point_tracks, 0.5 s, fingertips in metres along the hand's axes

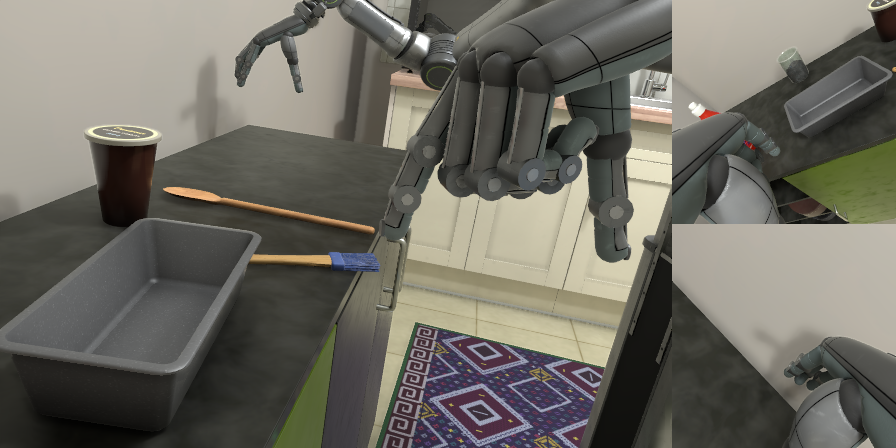R -155 -332 1326, -11 93 35, -99 -10 -6, 114, tips 18 -13 147, 25 124 148, 5 125 149, -15 125 145, -33 123 122. L 103 3 344, -11 93 35, 99 10 5, 83, tips 18 13 147, 18 -124 147, 7 -52 89, -12 -48 79, -26 -46 72. Camera 317, 11 -93 -35
0: (272.8, 28.9, 1.285)
1: (297.5, 85.6, 1.330)
2: (240.6, 79.3, 1.323)
3 thumb: (0.018, -0.013, 0.147)
4 index: (0.025, 0.124, 0.148)
5 middle: (0.005, 0.125, 0.149)
6 ring: (-0.015, 0.125, 0.145)
7 little: (-0.033, 0.123, 0.122)
10: (551.8, 20.2, 0.302)
11: (585.7, 235.6, 0.347)
12: (421.2, 219.4, 0.341)
13 thumb: (0.018, 0.013, 0.147)
14 index: (0.018, -0.124, 0.147)
15 middle: (0.007, -0.052, 0.089)
16 ring: (-0.012, -0.048, 0.079)
17 little: (-0.026, -0.046, 0.072)

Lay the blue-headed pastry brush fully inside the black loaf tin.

0: (272.8, 29.0, 1.285)
1: (297.5, 85.6, 1.330)
2: (240.6, 79.3, 1.322)
10: (552.0, 19.8, 0.302)
11: (564.4, 233.1, 0.346)
12: (443.1, 221.1, 0.342)
13 thumb: (0.024, -0.003, 0.148)
14 index: (0.029, -0.101, 0.152)
15 middle: (0.006, -0.049, 0.077)
16 ring: (-0.012, -0.045, 0.070)
17 little: (-0.025, -0.045, 0.066)
